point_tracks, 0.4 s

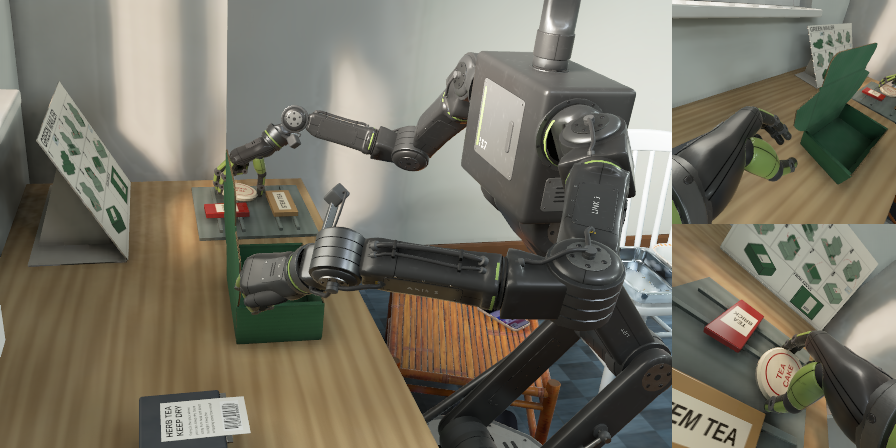R -236 -84 1816, -22 90 37, -94 -9 -32, 85, tips 15 -1 125, 24 98 126, 6 100 126, -10 40 59, -21 39 53. L -91 100 1105, 3 43 90, 99 13 -10, 28, tips 15 -25 125, 24 -68 125, 6 -69 126, -10 -40 66, -21 -39 60. Base. Camera 739, 7 -90 -42
0: (247.8, 143.3, 1.771)
1: (260.2, 191.4, 1.832)
2: (218.4, 186.8, 1.799)
3: (0.015, -0.001, 0.125)
4: (0.024, 0.098, 0.126)
5: (0.006, 0.100, 0.126)
6: (-0.010, 0.040, 0.059)
7: (-0.021, 0.039, 0.053)
10: (265.0, 258.6, 0.997)
11: (290.3, 291.8, 1.102)
12: (259.0, 287.5, 1.107)
13: (0.015, -0.025, 0.125)
14: (0.024, -0.068, 0.125)
15: (0.006, -0.069, 0.126)
16: (-0.010, -0.040, 0.066)
17: (-0.021, -0.039, 0.060)
base: (0.000, 0.000, 0.000)

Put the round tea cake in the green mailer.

0: (248.5, 125.7, 1.745)
1: (259.4, 174.3, 1.805)
2: (223.0, 171.3, 1.776)
3: (0.018, 0.047, 0.118)
4: (0.022, 0.074, 0.127)
5: (0.006, 0.074, 0.124)
6: (-0.010, 0.041, 0.057)
7: (-0.021, 0.040, 0.052)
10: (265.0, 258.5, 0.997)
11: (290.4, 291.8, 1.103)
12: (258.8, 287.4, 1.107)
14: (0.024, -0.069, 0.126)
